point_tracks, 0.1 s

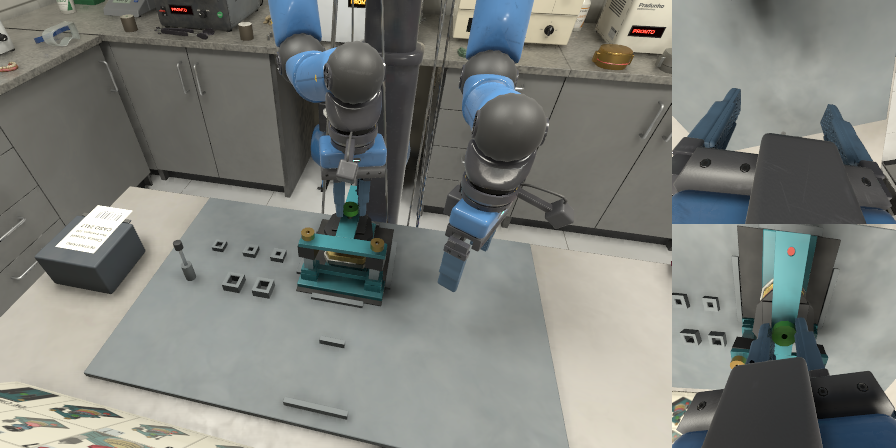R 24 -30 652, 0 73 68, 100 -5 5, 26. L 196 55 593, 1 73 68, 65 -52 55, 94. Base. Camera 1445, -1 -73 -68
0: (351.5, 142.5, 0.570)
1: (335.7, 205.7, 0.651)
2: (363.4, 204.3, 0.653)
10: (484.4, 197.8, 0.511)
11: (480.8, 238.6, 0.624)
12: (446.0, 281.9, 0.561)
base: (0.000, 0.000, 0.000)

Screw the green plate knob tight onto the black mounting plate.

0: (351.4, 144.5, 0.572)
1: (338.3, 207.2, 0.653)
2: (360.8, 206.1, 0.655)
10: (484.4, 198.0, 0.511)
11: (480.8, 238.8, 0.624)
12: (446.0, 282.2, 0.561)
